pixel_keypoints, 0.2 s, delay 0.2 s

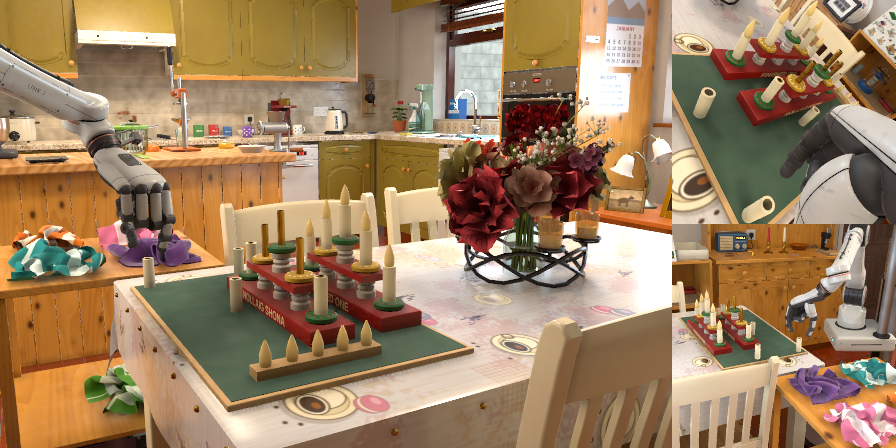R -385 34 1292, 1 98 17, 85 8 -52, 39, tips 22 25 177, 22 108 178, 9 62 105, -14 57 94, -30 56 84. Camera 1136, -1 -98 -18

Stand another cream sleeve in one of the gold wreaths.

R309448502304533500321536504t500506500i500494500m500500500r500500500l500500500
